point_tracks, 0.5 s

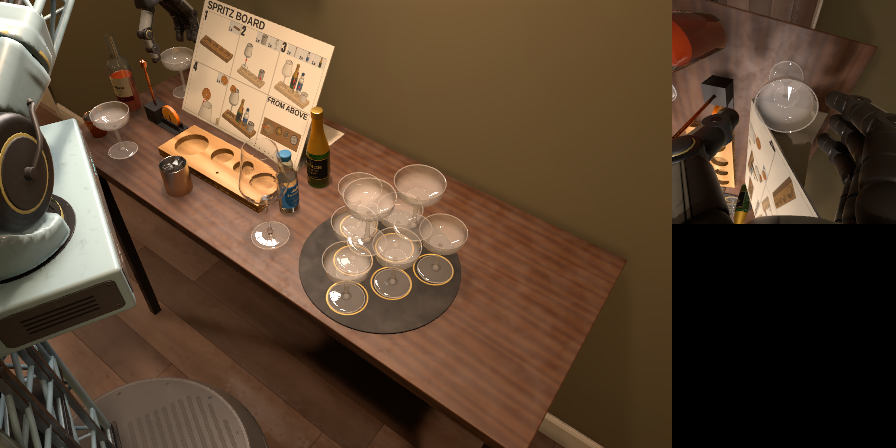R -439 -486 1401, 14 74 65, 48 -63 61, 111, tips 0 -68 176, 30 56 178, 0 66 178, -30 56 178. Base. Camera 832, 0 -69 -72
0: (155.1, -3.8, 1.323)
1: (154.6, 52.5, 1.361)
2: (187.4, 32.2, 1.441)
3: (0.000, -0.068, 0.176)
4: (0.030, 0.056, 0.178)
5: (0.000, 0.066, 0.178)
6: (-0.030, 0.056, 0.178)
base: (0.000, 0.000, 0.000)

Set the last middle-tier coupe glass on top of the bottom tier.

0: (159.1, 8.3, 1.346)
1: (158.4, 63.5, 1.384)
2: (190.6, 42.8, 1.464)
